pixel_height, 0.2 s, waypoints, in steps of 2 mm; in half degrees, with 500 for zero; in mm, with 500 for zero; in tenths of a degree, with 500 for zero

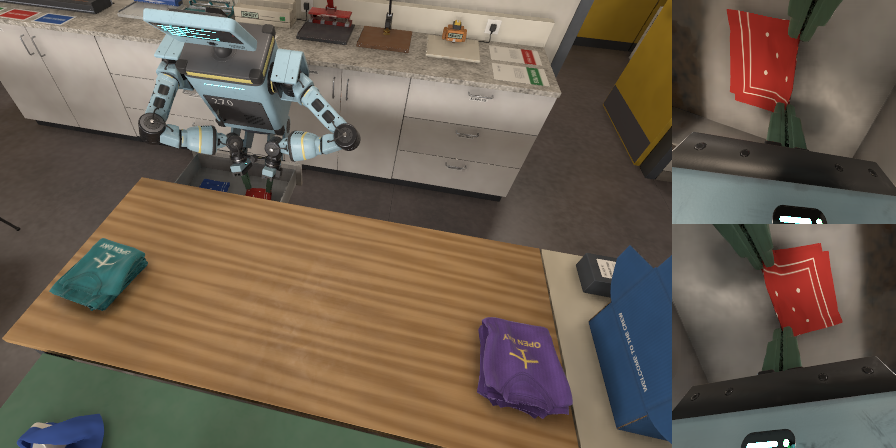R -355 1144 1248, 22 93 -31, -20 -26 -94, 1. L -261 1144 1231, -19 96 -23, 20 26 94, 2. Base. Camera 1865, 3 74 67, 100 -4 0

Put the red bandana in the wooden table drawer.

R248185355500500500499 L269188355501500500498 B500500500
